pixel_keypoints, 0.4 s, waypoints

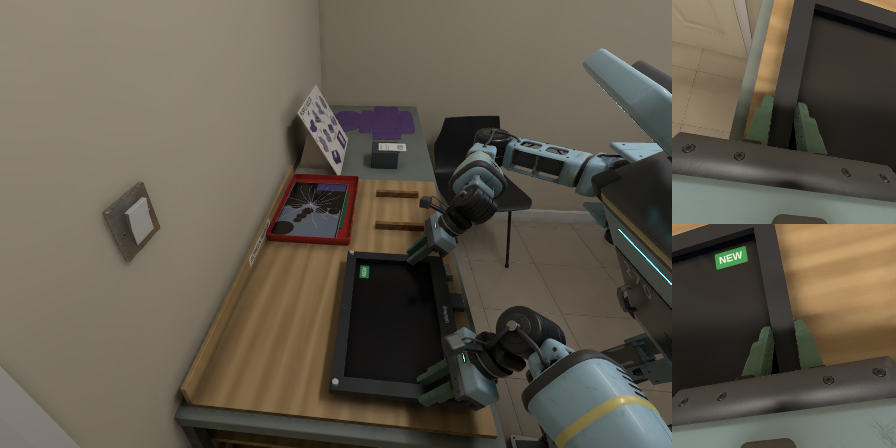R 201 83 909, -59 61 53, 12 -58 81, 26. L 160 292 613, -60 62 51, 10 -57 82, 26. Base. Camera 656, -2 -82 -57

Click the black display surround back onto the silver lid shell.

R609505502575552508574541493 L643704501587733492589758514
